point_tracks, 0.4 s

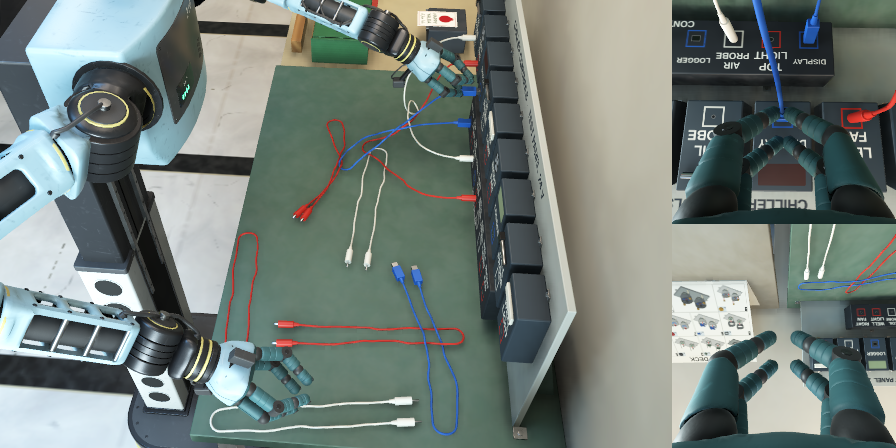R -57 243 954, 85 39 36, 9 -76 64, 14, tips 19 -15 131, 19 15 131, -19 15 131, -19 -15 131. L 272 -304 1425, 84 40 36, 8 -76 65, 2, tips 18 7 131, 19 -11 132, -19 -7 130, -19 6 130. Base. Camera 1112, 0 -65 -76
0: (219.4, 365.6, 0.911)
1: (293.7, 402.9, 0.943)
2: (296.7, 381.2, 0.964)
3: (0.019, -0.015, 0.131)
4: (0.019, 0.015, 0.131)
5: (-0.019, 0.015, 0.131)
6: (-0.019, -0.015, 0.131)
10: (416.8, 54.7, 1.382)
11: (461.1, 78.8, 1.432)
12: (461.5, 85.2, 1.418)
13: (0.018, 0.007, 0.131)
14: (0.019, -0.011, 0.132)
15: (-0.019, -0.007, 0.130)
16: (-0.019, 0.006, 0.130)
base: (0.000, 0.000, 0.000)

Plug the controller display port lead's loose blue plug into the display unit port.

0: (218.0, 365.4, 0.911)
1: (292.4, 402.7, 0.942)
2: (295.4, 380.9, 0.964)
3: (0.019, -0.016, 0.131)
10: (426.2, 54.7, 1.381)
11: (470.4, 79.0, 1.430)
12: (470.9, 84.7, 1.417)
13: (0.019, 0.000, 0.129)
14: (0.019, 0.000, 0.128)
15: (-0.019, 0.000, 0.127)
16: (-0.019, -0.001, 0.127)
